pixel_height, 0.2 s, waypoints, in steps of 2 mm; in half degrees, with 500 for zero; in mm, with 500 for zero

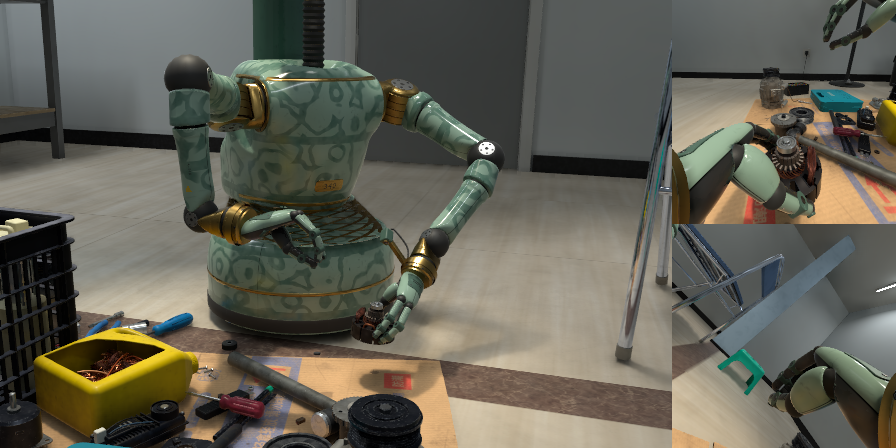R -27 314 1054, 67 67 -32, 61 -74 -29, 4, tips 13 31 104, 18 48 105, 3 48 105. L 72 467 1170, -69 71 -15, -18 2 98, 69, tips 11 1 105, 17 -80 105, 3 -80 105. Camera 568, 0 24 97, 100 -1 0

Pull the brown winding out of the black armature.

R339254125500499500499t500500500i500499500m500500500 L395311065502504506485t504461495i500525499m501515499
